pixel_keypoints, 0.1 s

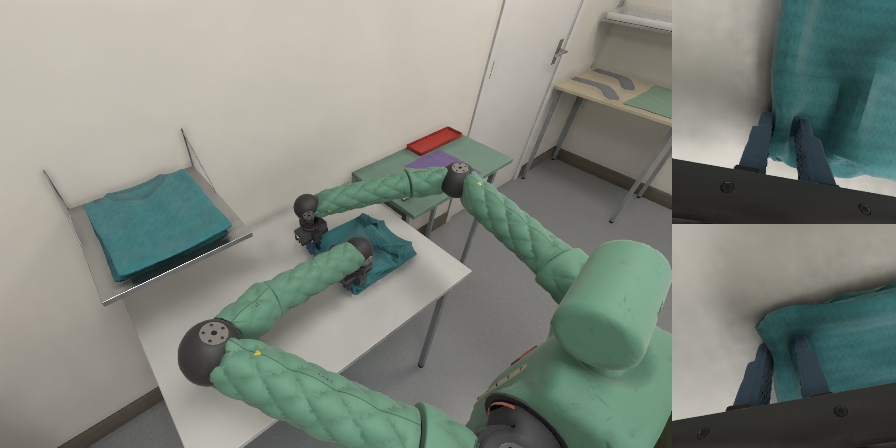R -79 91 1345, 7 70 71, 79 -48 39, 23. L 52 200 1222, -6 58 81, 79 -47 39, 23. Base. Camera 990, 0 -74 -67

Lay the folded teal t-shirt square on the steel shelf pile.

R475501502475539503482532500 L519562502518585500512592503 B500500500
